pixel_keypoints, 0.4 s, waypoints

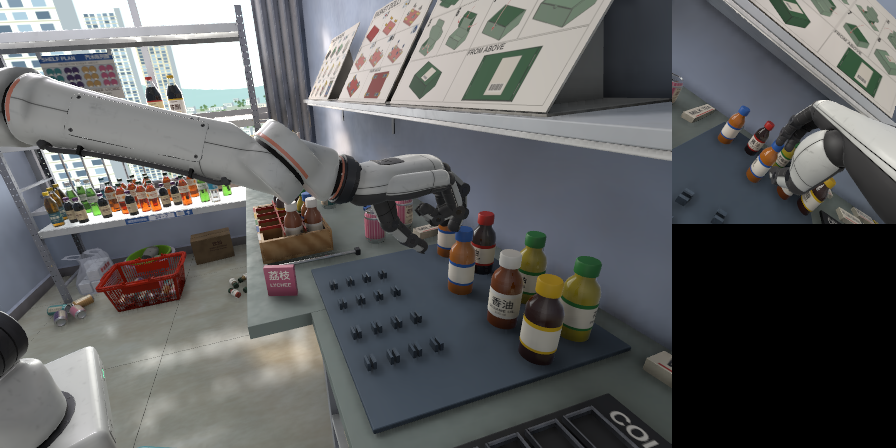R 164 12 545, 54 69 48, 77 -63 5, 40, tips 21 35 177, 34 97 178, 9 98 178, -14 57 94, -31 55 85. Base. Camera 1219, -8 -92 -39

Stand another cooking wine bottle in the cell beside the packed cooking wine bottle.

R597428539t500500500i500500500m500500500r500500500l500500500 B500500500
